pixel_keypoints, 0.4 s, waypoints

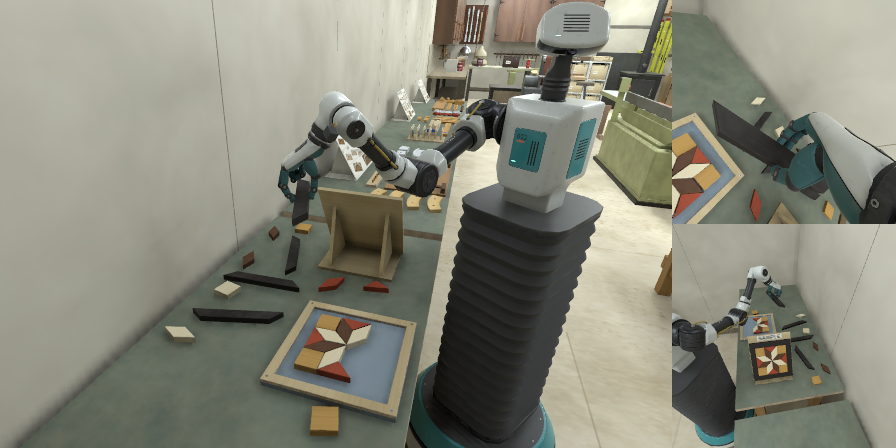R -86 -71 992, 8 89 44, -100 8 1, 30, tips 15 24 124, 24 69 125, 6 69 125, -10 42 56, -22 42 51. Base. Camera 745, 1 -90 -43

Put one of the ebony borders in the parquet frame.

R460384505473453504458455504t502514497i499493499m500493498r500500500l501500500 B506503519
